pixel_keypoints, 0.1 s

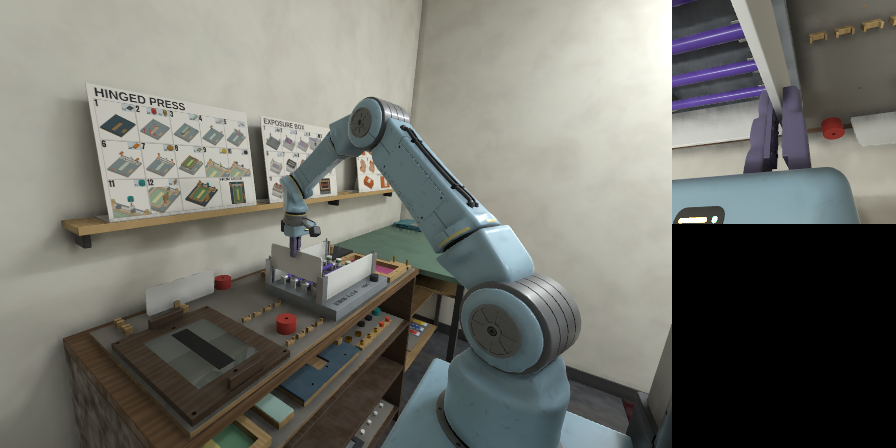R -122 85 887, -6 97 22, -57 15 -81, 5. Base. Camera 1254, 6 -98 -21

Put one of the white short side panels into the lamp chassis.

R459489503460547499456549507 B500500500
